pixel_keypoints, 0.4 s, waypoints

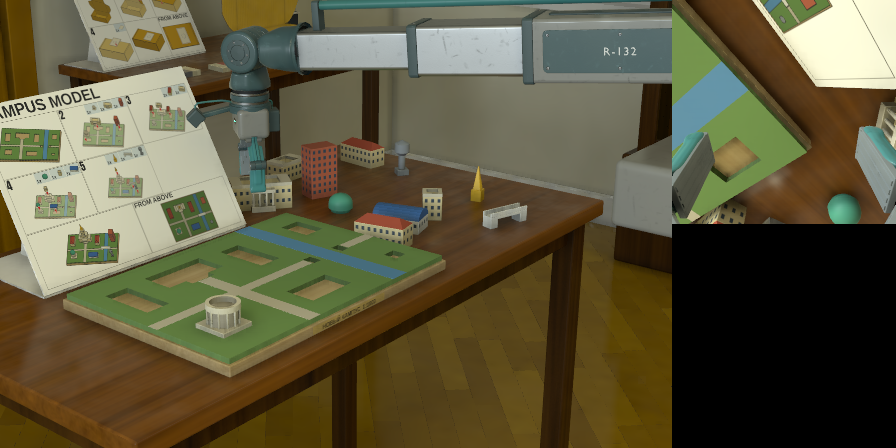R -142 -70 1880, 1 95 33, -24 -31 92, 96. Base. Camera 646, 0 -94 -33

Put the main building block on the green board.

R422317570429426571419400567
